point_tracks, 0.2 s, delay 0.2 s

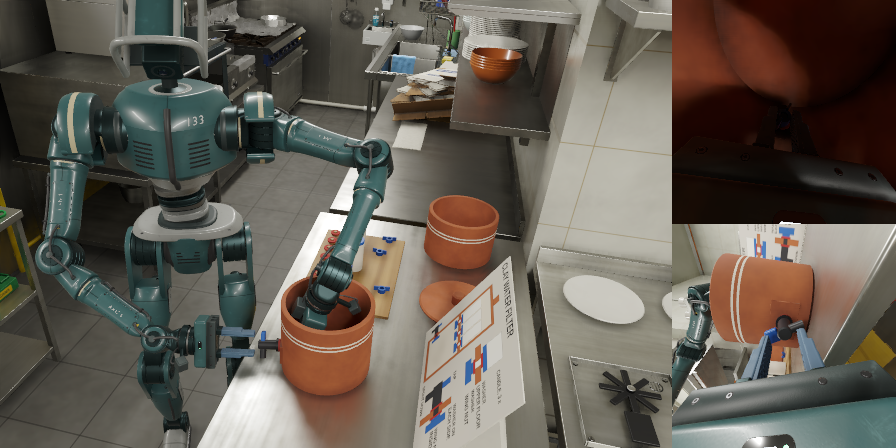R -197 271 1231, 100 5 1, -5 98 19, 36. L -89 268 1226, -41 78 48, 0 52 -85, 19. Base. Camera 919, 4 -86 -51
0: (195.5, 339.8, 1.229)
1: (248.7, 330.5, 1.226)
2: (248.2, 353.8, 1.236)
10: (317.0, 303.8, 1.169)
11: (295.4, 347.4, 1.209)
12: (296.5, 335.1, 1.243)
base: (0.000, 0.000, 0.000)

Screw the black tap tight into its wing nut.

0: (195.9, 339.4, 1.229)
1: (250.3, 330.7, 1.249)
2: (247.1, 352.9, 1.212)
10: (317.1, 303.9, 1.169)
11: (295.6, 344.3, 1.217)
12: (296.2, 338.1, 1.234)
